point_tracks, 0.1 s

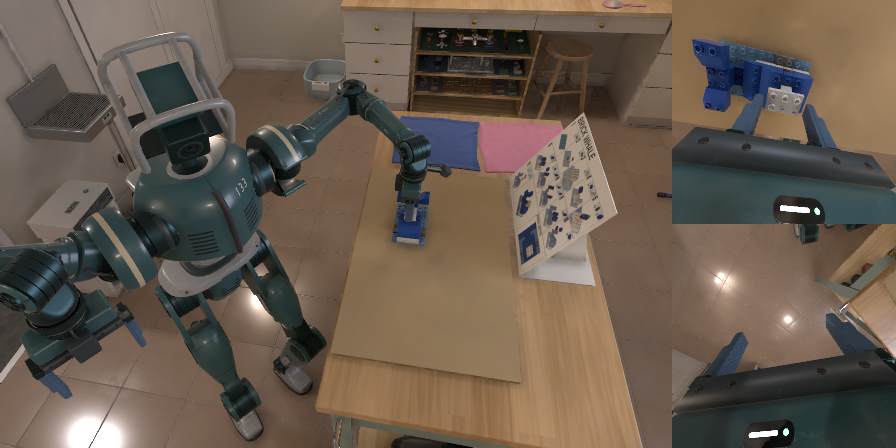R -359 214 700, 5 70 71, 73 -51 45, 110. L 209 -41 1282, 5 70 71, -21 70 -68, 56. Base. Camera 1008, -5 -70 -71
0: (64.9, 319.2, 0.615)
1: (59.5, 390.7, 0.671)
2: (140.9, 335.7, 0.729)
10: (412.0, 175.6, 1.197)
11: (407.8, 218.0, 1.257)
12: (410.6, 199.6, 1.308)
base: (0.000, 0.000, 0.000)

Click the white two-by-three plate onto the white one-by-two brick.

0: (64.8, 319.3, 0.615)
1: (59.4, 390.7, 0.671)
2: (140.8, 335.8, 0.730)
10: (406.4, 167.6, 1.178)
11: (401.6, 216.0, 1.224)
12: (406.1, 188.2, 1.302)
